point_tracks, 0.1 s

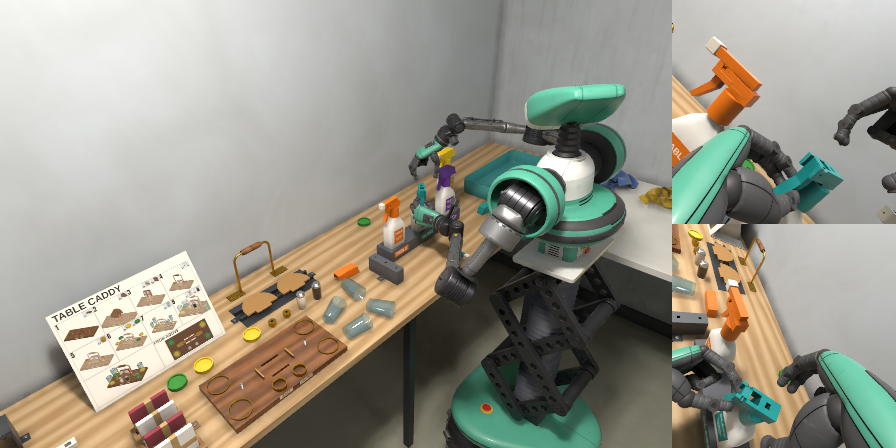R 341 -187 1817, 7 85 52, -100 3 9, 56, tips 15 11 124, 24 82 125, 6 82 125, -10 40 66, -21 39 59. L 329 -86 1826, 7 -47 88, 100 9 -3, 9, tips 15 -33 124, 24 -58 125, 6 -56 125, -10 -43 56, -22 -42 51. Base. Camera 1100, -7 -85 -52
0: (425.2, 144.8, 1.754)
1: (434.4, 173.8, 1.813)
2: (414.3, 174.5, 1.820)
3: (0.015, 0.011, 0.124)
4: (0.024, 0.082, 0.125)
5: (0.006, 0.082, 0.125)
6: (-0.010, 0.040, 0.066)
7: (-0.021, 0.039, 0.059)
10: (423.8, 214.9, 1.720)
11: (424.5, 201.0, 1.826)
12: (417.0, 200.4, 1.826)
13: (0.015, -0.033, 0.124)
14: (0.024, -0.058, 0.125)
15: (0.006, -0.056, 0.125)
16: (-0.010, -0.043, 0.056)
17: (-0.022, -0.042, 0.051)
base: (0.000, 0.000, 0.000)

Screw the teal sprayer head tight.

0: (424.0, 146.8, 1.760)
1: (432.5, 175.7, 1.819)
2: (413.9, 176.4, 1.826)
3: (0.015, 0.016, 0.124)
4: (0.024, 0.077, 0.125)
5: (0.006, 0.077, 0.125)
6: (-0.010, 0.041, 0.066)
10: (423.7, 215.2, 1.721)
11: (423.2, 201.3, 1.827)
12: (418.0, 200.9, 1.827)
13: (0.015, -0.041, 0.122)
14: (0.024, -0.055, 0.124)
15: (0.006, -0.052, 0.123)
17: (-0.021, -0.041, 0.051)
